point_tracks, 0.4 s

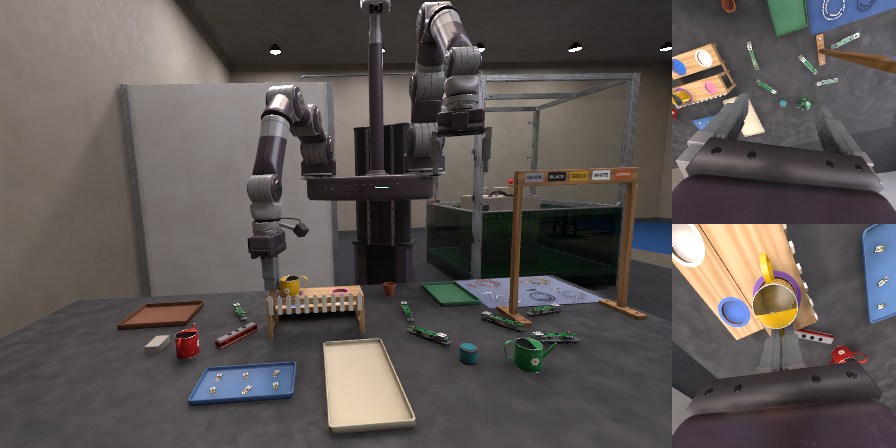R -151 142 751, 4 99 14, -20 15 -97, 5. L 281 -127 720, 3 99 13, 92 2 -38, 94. Base. Camera 352, -3 -99 -13
0: (267.2, 233.1, 0.734)
1: (273.1, 281.3, 0.763)
2: (268.9, 284.8, 0.739)
10: (459.9, 112.1, 0.704)
11: (486.7, 165.8, 0.698)
12: (432.7, 168.1, 0.742)
base: (0.000, 0.000, 0.000)

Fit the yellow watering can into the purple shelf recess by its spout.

0: (267.4, 233.0, 0.734)
1: (275.1, 279.7, 0.774)
2: (267.1, 286.4, 0.728)
10: (459.8, 112.1, 0.704)
11: (486.6, 165.8, 0.698)
12: (432.6, 168.1, 0.742)
